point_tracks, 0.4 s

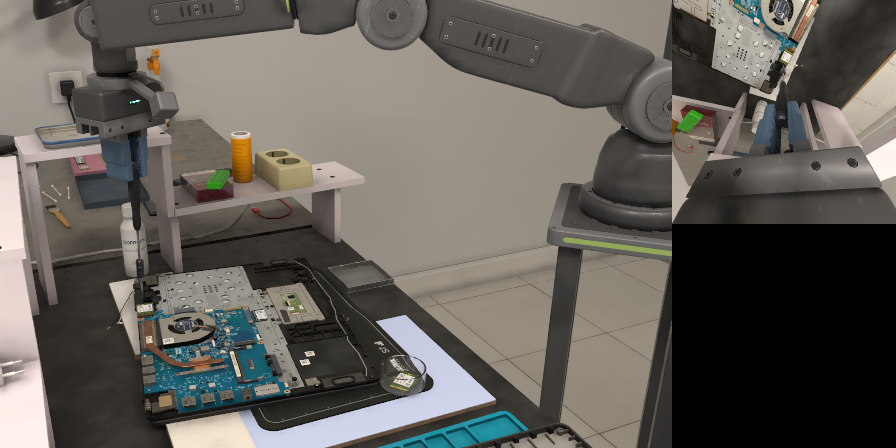R -263 -71 903, 0 93 36, -56 30 -77, 13. Camera 477, 0 -93 -36
0: (115.4, 70.1, 0.859)
1: (135.8, 163.4, 0.915)
2: (115.4, 169.6, 0.890)

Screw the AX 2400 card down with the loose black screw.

0: (112.9, 70.6, 0.857)
1: (123.4, 164.5, 0.912)
2: (124.0, 170.3, 0.888)
